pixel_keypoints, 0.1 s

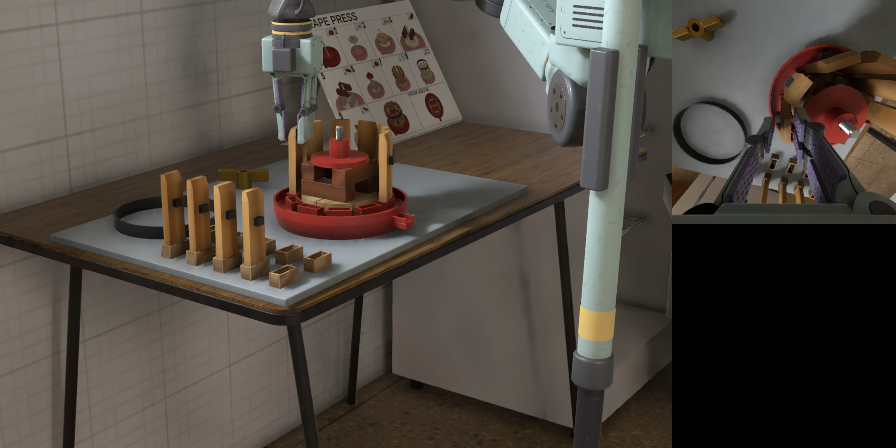R -66 -151 1788, 1 95 31, 94 9 -32, 24. Camera 554, -1 -95 -30

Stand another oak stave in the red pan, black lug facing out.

R455208490442321490471323491
